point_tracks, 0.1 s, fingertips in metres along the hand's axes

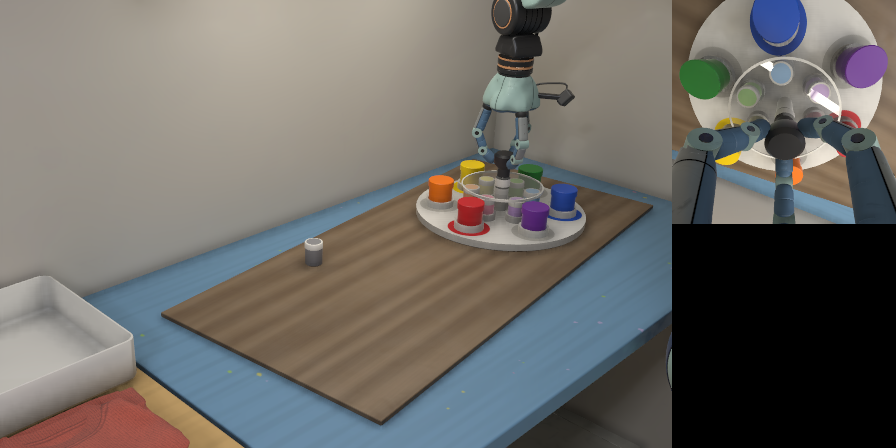R 296 -118 1516, -2 91 41, -69 28 -67, 30, tips 0 -23 146, 21 11 146, -19 11 146. Base. Camera 628, 1 -91 -41
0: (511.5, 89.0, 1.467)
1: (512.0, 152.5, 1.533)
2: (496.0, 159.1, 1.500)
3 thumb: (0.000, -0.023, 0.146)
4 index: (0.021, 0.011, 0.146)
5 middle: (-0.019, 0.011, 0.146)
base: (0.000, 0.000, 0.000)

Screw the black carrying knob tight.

0: (510.6, 89.0, 1.467)
1: (512.5, 154.8, 1.522)
2: (494.8, 156.9, 1.510)
3 thumb: (0.000, -0.008, 0.139)
4 index: (-0.001, 0.000, 0.135)
5 middle: (0.000, 0.000, 0.135)
